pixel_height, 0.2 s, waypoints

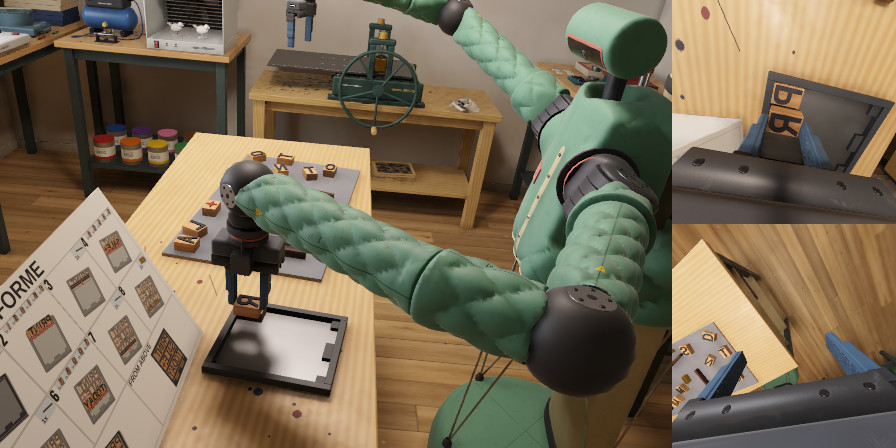R -84 352 1813, 0 100 0, 39 0 92, 110. L -102 587 785, 0 100 0, 99 0 -17, 44. Base. Camera 652, 4 48 88, 100 -8 0

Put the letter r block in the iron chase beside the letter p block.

R299039300500498500500 L246300063500499500494 B500500500
